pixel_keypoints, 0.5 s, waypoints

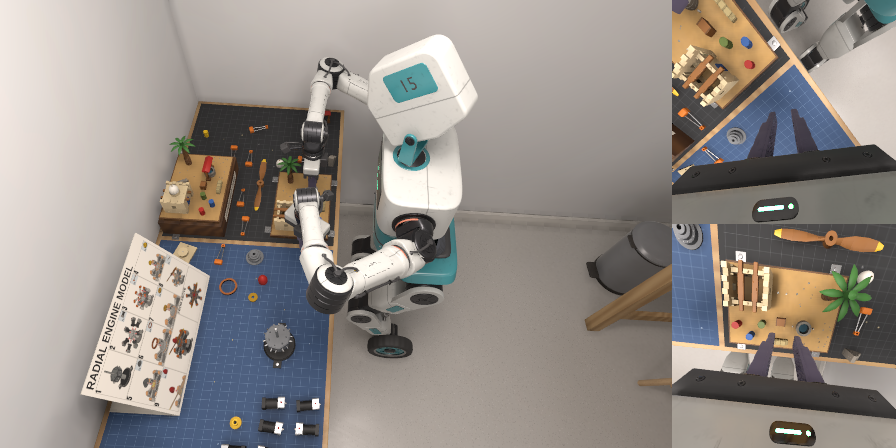R -78 -131 1482, -4 52 85, 7 -85 53, 34. L -88 72 1357, -5 52 85, 83 50 -26, 27. Base. Camera 1314, 4 -52 -85

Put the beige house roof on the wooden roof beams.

R476406501475450501477431501 L471502501477538501465526501 B500500378
